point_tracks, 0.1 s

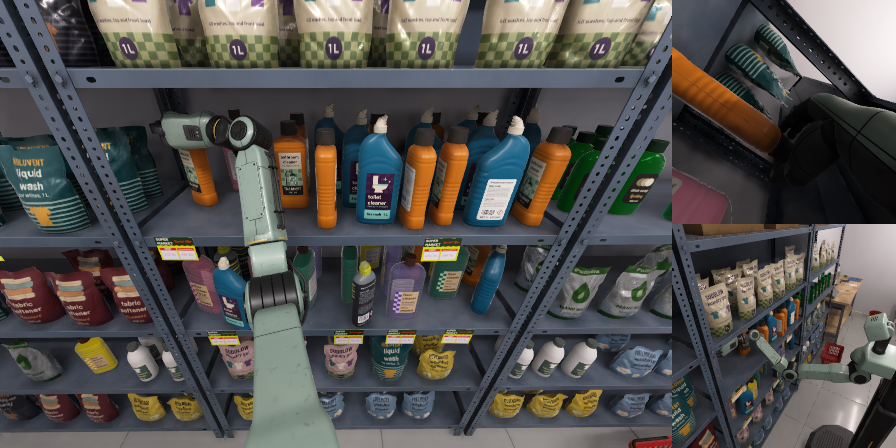R -393 -255 700, -44 -51 74, -90 23 -38, 63, tips 19 15 148, 31 97 150, 8 97 150, -13 48 80. Base. Head 0 31. Camera 1513, 0 -85 -52
0: (186.8, 138.0, 0.611)
1: (202.3, 124.2, 0.716)
2: (167.3, 127.2, 0.684)
3: (0.019, 0.015, 0.148)
4: (0.031, 0.097, 0.150)
5: (0.008, 0.097, 0.150)
6: (-0.013, 0.048, 0.080)
base: (0.000, 0.000, 0.000)
head: (0.000, 0.550)

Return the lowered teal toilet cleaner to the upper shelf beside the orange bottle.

0: (186.1, 138.4, 0.609)
1: (201.9, 124.4, 0.713)
2: (166.6, 127.5, 0.682)
3: (0.019, 0.016, 0.148)
6: (-0.013, 0.048, 0.079)
